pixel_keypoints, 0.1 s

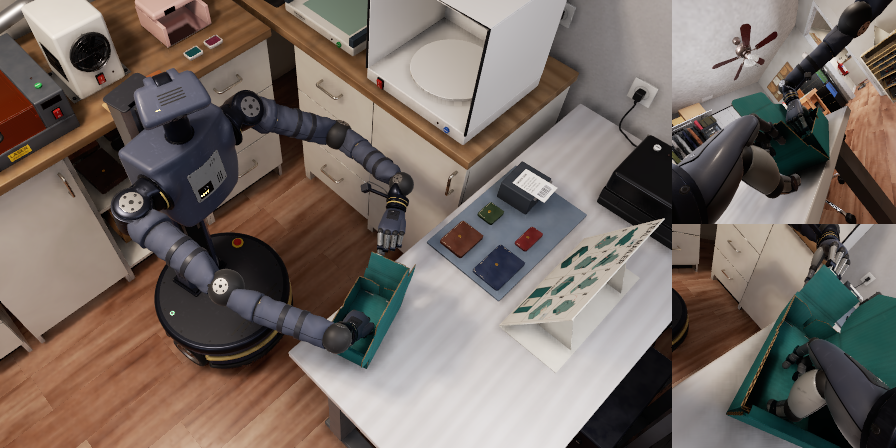R 45 308 1730, 1 57 82, 51 -71 48, 35, tips 15 11 125, 15 79 125, 6 43 74, -10 40 66, -22 39 59. L 130 89 1796, -15 96 24, 20 -21 96, 34, tips 15 -13 124, 14 -80 125, 7 -44 74, -9 -40 66, -21 -39 60. Base. Camera 2418, -1 -57 -82

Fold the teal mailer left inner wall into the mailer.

R516637505509679503521653506t500501500i500508500m500500500r500500500l501501499 L554498482545552488541561484t500500500i500499500m500501499r500500500l500500500 B500500500
